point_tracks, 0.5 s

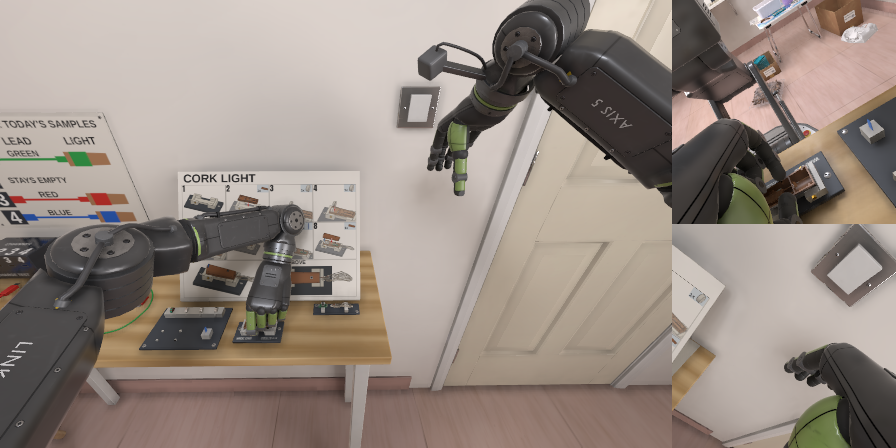R 194 -86 463, 0 86 52, -2 -52 86, 96, tips 15 -12 123, 21 106 124, 4 106 125, -13 107 122, -28 104 102. L -158 208 537, -18 88 45, 2 -45 89, 6, tips 18 -32 106, 18 -61 108, 6 -45 64, -10 -43 57, -22 -41 51. Base. Camera 1275, 0 -85 -52
0: (461.4, 99.8, 0.401)
1: (458.3, 187.4, 0.413)
2: (433.3, 163.8, 0.512)
3: (0.015, -0.012, 0.123)
4: (0.021, 0.106, 0.124)
5: (0.004, 0.106, 0.125)
6: (-0.013, 0.107, 0.122)
7: (-0.028, 0.104, 0.102)
10: (261.1, 278.4, 0.483)
11: (259.7, 319.3, 0.548)
12: (256.2, 329.2, 0.525)
13: (0.018, -0.032, 0.106)
14: (0.018, -0.061, 0.108)
15: (0.006, -0.045, 0.064)
16: (-0.010, -0.043, 0.057)
17: (-0.022, -0.041, 0.051)
base: (0.000, 0.000, 0.000)

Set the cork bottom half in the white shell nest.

0: (461.4, 99.4, 0.400)
1: (458.4, 187.2, 0.412)
2: (433.3, 163.6, 0.511)
10: (261.7, 283.4, 0.488)
11: (260.0, 324.3, 0.551)
12: (257.3, 332.1, 0.533)
13: (0.019, -0.035, 0.104)
14: (0.019, -0.056, 0.106)
